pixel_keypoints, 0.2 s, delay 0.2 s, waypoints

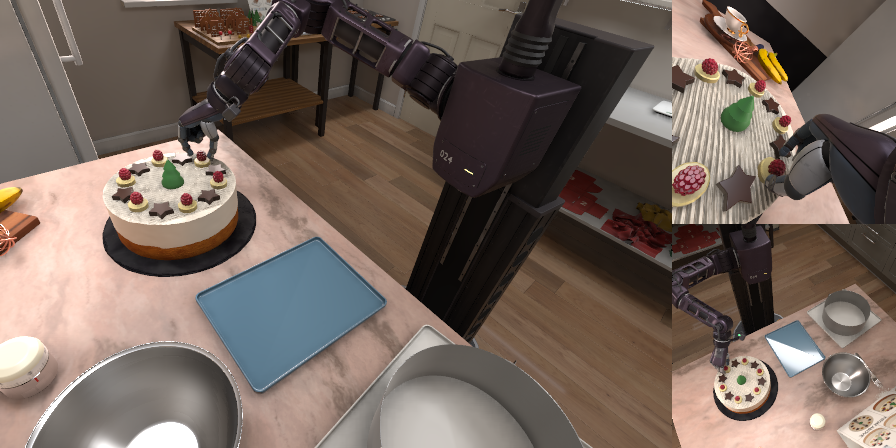R -279 -147 732, -14 74 66, -99 -15 -4, 16, tips 13 19 104, 13 60 105, 6 37 62, -8 34 55, -18 33 50. Base. Camera 527, 11 -75 -66

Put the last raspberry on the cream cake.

R357257438377355446352350445t500491500i500508500m500500499r500499499l501500499 B500500500
